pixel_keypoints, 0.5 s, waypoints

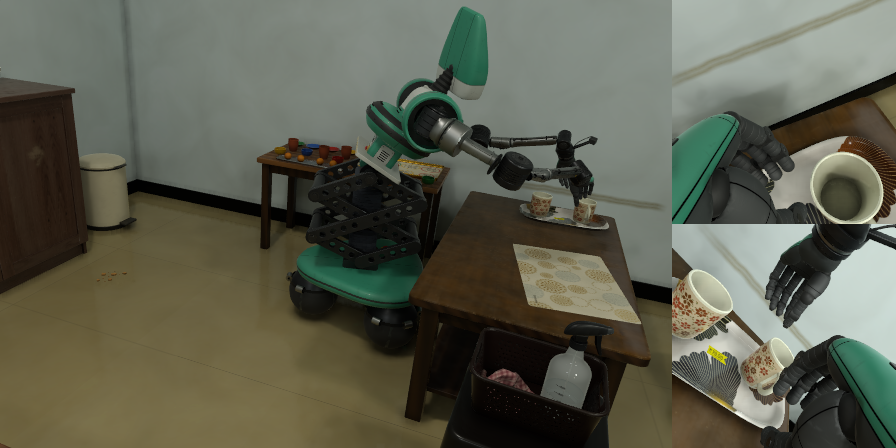R 907 -91 1928, 27 78 56, 36 -62 69, 29, tips 15 25 124, 21 69 125, 4 69 125, -12 69 121, -28 72 109. L 979 -158 2102, 22 97 10, -34 18 -92, 29, tips 15 -25 124, 21 -69 125, 4 -69 125, -12 -69 122, -28 -72 109. Base. Camera 1183, 8 -92 -38

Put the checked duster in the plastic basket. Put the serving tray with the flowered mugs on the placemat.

R738423499738469497738456501t500500500i500501500m500500500l500500500 L731398499736442502735440497t500500500i500500500m500500500l500500500 B500524527
